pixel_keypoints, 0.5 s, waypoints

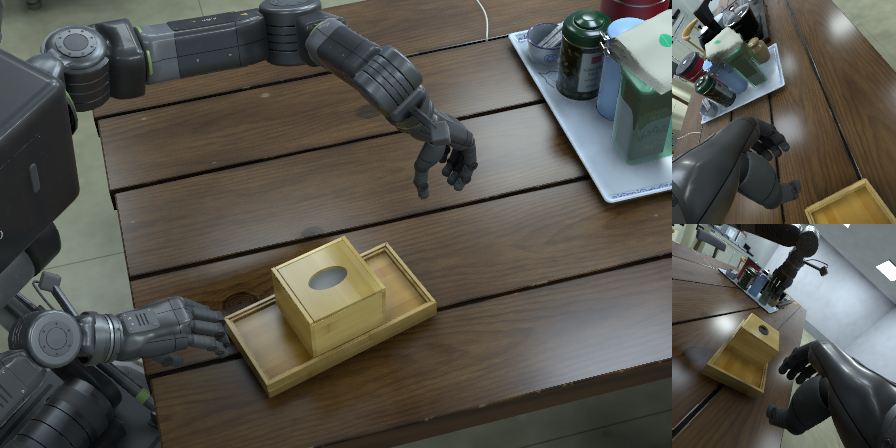R -187 162 1477, 40 49 77, 82 -57 -6, 45, tips 15 17 124, 21 77 126, 4 77 125, -12 77 122, -28 80 109. L 152 -56 1619, -7 78 63, -86 27 -43, 41, tips 15 -18 124, 21 -75 125, 4 -75 125, -12 -76 121, -28 -78 109. Camera 2077, -5 -68 -73

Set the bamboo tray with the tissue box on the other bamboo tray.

done
